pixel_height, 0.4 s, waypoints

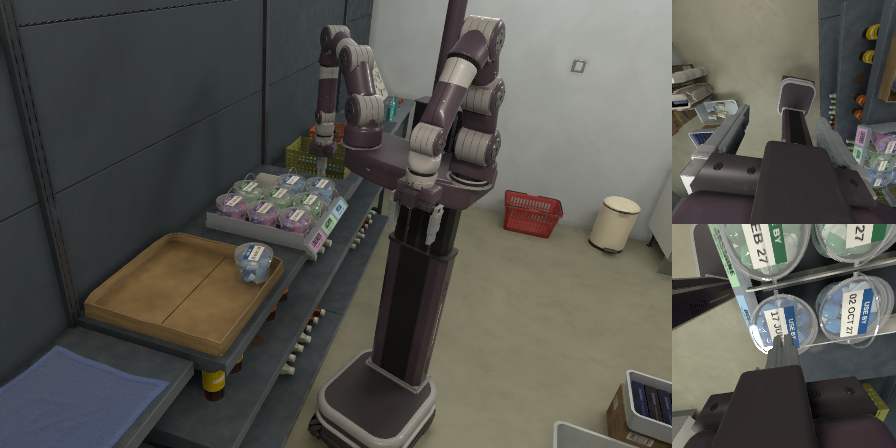R 7 758 1765, 0 100 0, -95 0 30, 3. L 227 563 1008, 0 100 0, -79 0 61, 94. Base. Camera 905, 4 49 87, 100 -9 0

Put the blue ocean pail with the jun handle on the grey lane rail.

R320173138500500500497 L410229342
